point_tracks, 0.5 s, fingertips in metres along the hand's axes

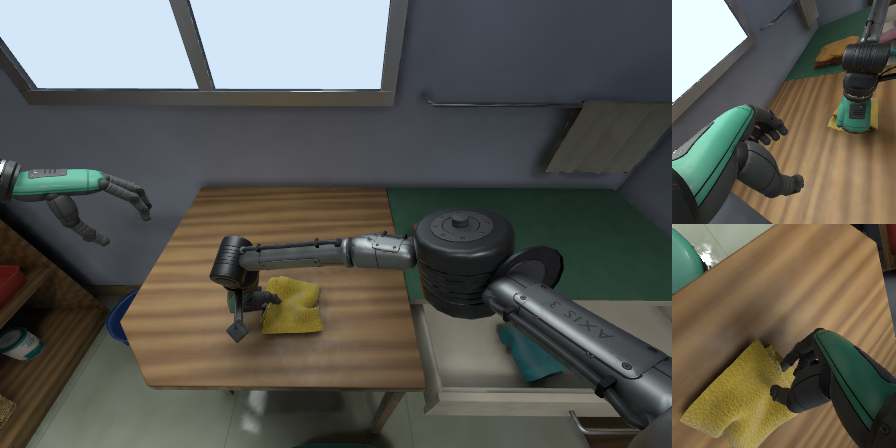R -150 181 609, 51 34 79, -84 41 36, 11, tips 15 28 125, 15 65 125, 6 44 74, -10 40 66, -22 39 60. L -376 3 474, 26 69 68, -73 60 -32, 60, tips 15 -9 125, 21 -84 125, 4 -84 125, -13 -84 121, -28 -87 109. Base. Head 0 41. Camera 1376, 0 -71 -70
0: (224.9, 296.0, 0.514)
1: (274.0, 300.6, 0.603)
2: (263.9, 304.7, 0.614)
3 thumb: (0.015, 0.028, 0.125)
4 index: (0.015, 0.065, 0.125)
5 middle: (0.006, 0.044, 0.074)
6 ring: (-0.010, 0.040, 0.066)
7 little: (-0.022, 0.039, 0.060)
10: (56.4, 168.7, 0.392)
11: (99.0, 238.6, 0.461)
12: (143.7, 211.6, 0.487)
13 thumb: (0.015, -0.009, 0.125)
14 index: (0.021, -0.084, 0.125)
15 middle: (0.004, -0.084, 0.125)
16 ring: (-0.013, -0.084, 0.121)
17 little: (-0.028, -0.087, 0.109)
base: (0.000, 0.000, 0.000)
head: (-0.001, 0.720)

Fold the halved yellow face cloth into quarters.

0: (199.0, 285.8, 0.492)
1: (253.0, 294.8, 0.582)
2: (240.5, 299.3, 0.594)
3 thumb: (0.016, 0.025, 0.125)
4 index: (0.015, 0.069, 0.125)
5 middle: (0.006, 0.043, 0.074)
6 ring: (-0.010, 0.041, 0.066)
7 little: (-0.021, 0.039, 0.059)
10: (56.5, 169.1, 0.392)
11: (98.9, 238.9, 0.461)
12: (143.8, 211.7, 0.487)
13 thumb: (0.015, -0.010, 0.125)
17 little: (-0.028, -0.086, 0.109)
head: (-0.002, 0.720)
